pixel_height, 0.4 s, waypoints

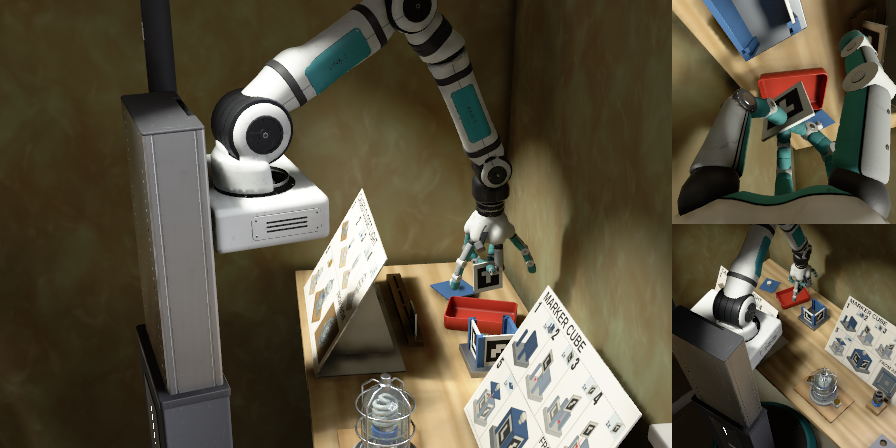R 319 822 1747, 5 99 15, -26 -13 96, 2, tips 0 -9 132, 89 -29 145, 6 7 133, -6 7 133, -89 -29 145. Base. Camera 994, -1 38 93, 100 2 0

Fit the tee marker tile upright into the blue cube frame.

R491287156495519509498t500515485i500500500m491486486r510486485l500500500 B500500500
